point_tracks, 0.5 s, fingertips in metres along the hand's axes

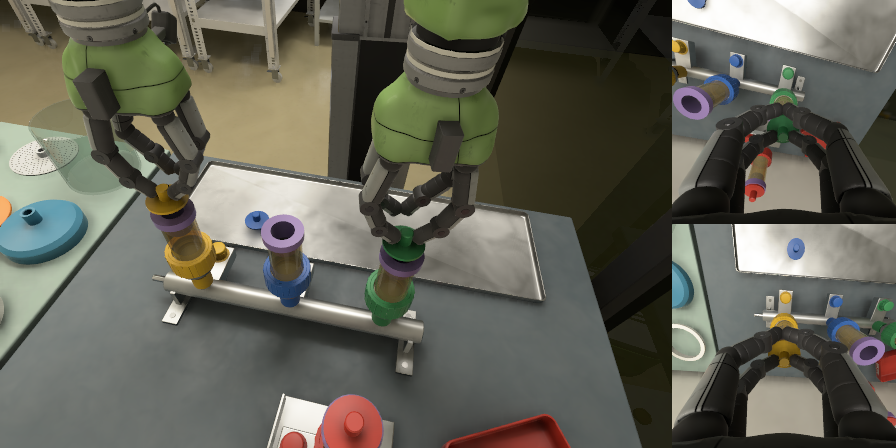R -181 -52 390, -5 65 76, 99 11 -3, 0, tips 19 -8 146, 18 5 146, -18 13 146, -18 -13 146. L 71 -6 365, -4 65 76, 100 2 3, 0, tips 19 5 146, 18 -8 146, -18 -14 146, -18 12 147. Base. Camera 518, 4 -65 -76
0: (123.7, 65.9, 0.300)
1: (158.6, 173.7, 0.391)
2: (176.7, 175.6, 0.390)
3 thumb: (0.019, -0.008, 0.146)
4 index: (0.018, 0.005, 0.146)
5 middle: (-0.018, 0.013, 0.146)
6 ring: (-0.018, -0.013, 0.146)
10: (433.8, 112.0, 0.274)
11: (414.6, 217.4, 0.365)
12: (395.0, 217.0, 0.364)
13 thumb: (0.019, 0.005, 0.146)
14 index: (0.018, -0.008, 0.146)
15 middle: (-0.018, -0.014, 0.146)
16 ring: (-0.018, 0.012, 0.147)
base: (0.000, 0.000, 0.000)

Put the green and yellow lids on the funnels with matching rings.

0: (128.4, 75.5, 0.306)
1: (161.6, 179.4, 0.397)
2: (179.4, 181.2, 0.397)
3 thumb: (0.019, -0.005, 0.145)
4 index: (0.018, 0.001, 0.144)
5 middle: (-0.018, 0.008, 0.144)
6 ring: (-0.018, -0.007, 0.144)
10: (432.1, 123.3, 0.281)
11: (413.7, 224.0, 0.372)
12: (394.5, 223.6, 0.371)
13 thumb: (0.019, 0.001, 0.145)
14 index: (0.018, -0.005, 0.145)
15 middle: (-0.018, -0.008, 0.144)
16 ring: (-0.018, 0.007, 0.144)
